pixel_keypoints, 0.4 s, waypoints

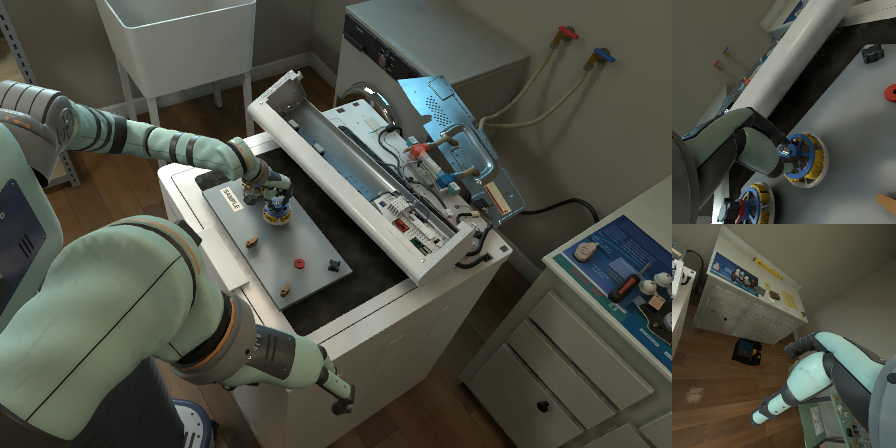R -46 150 440, -11 62 77, 99 14 3, 81, tips 13 -10 103, 18 89 104, 3 90 105. L -140 -48 1179, -11 63 77, -87 32 -38, 8, tips 13 -24 104, 13 -52 105, 6 -38 52. Base. Camera 969, 11 -62 -77

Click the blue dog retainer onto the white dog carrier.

R454655501394734501503755501 L443417501439471503446468500t501486496i502514495m500500500 B500500500
